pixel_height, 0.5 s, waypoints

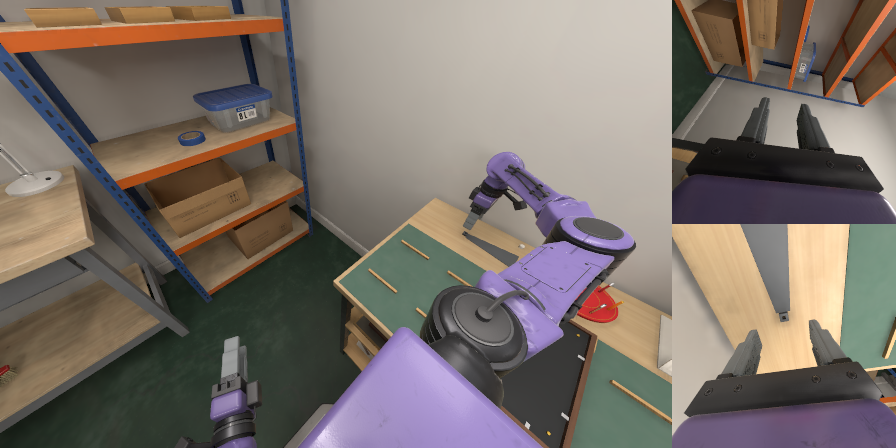R 485 551 569, -1 100 0, -74 -1 -67, 68. L -217 534 151, -31 8 95, -3 -100 8, 40. Base. Head -43 45. Camera 624, 0 71 71, 100 0 0

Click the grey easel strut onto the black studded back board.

R466231013500498500464 L235348090 B500500500 E500500
